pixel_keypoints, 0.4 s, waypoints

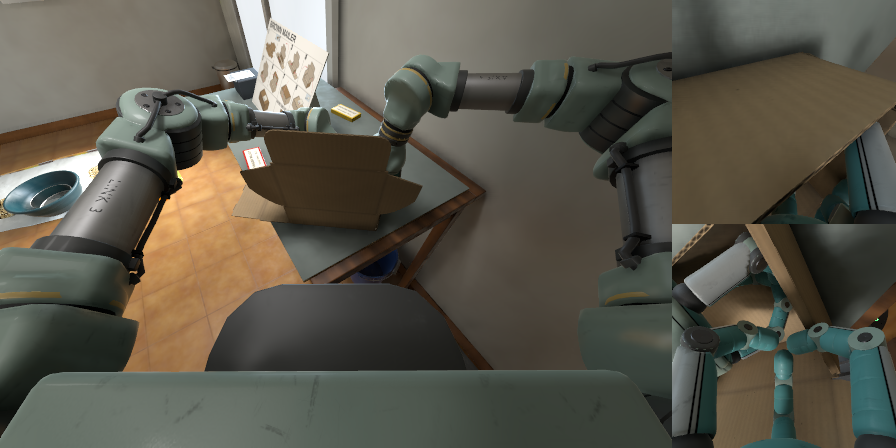R 80 -83 555, -20 58 79, 40 79 -47, 10, tips 0 -14 133, 10 6 130, -12 7 132. L 88 -73 630, 60 62 51, 75 -65 -9, 0, tips 0 7 132, 5 -2 133, -5 -2 133. Base. Head 0 54. Camera 495, 0 -59 -81

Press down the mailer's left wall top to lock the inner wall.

R546400535525450530533466524t500499501i505502506m500501500 L509414499536457499528467499t500487490i482510483m520510482 B500500500 E499500
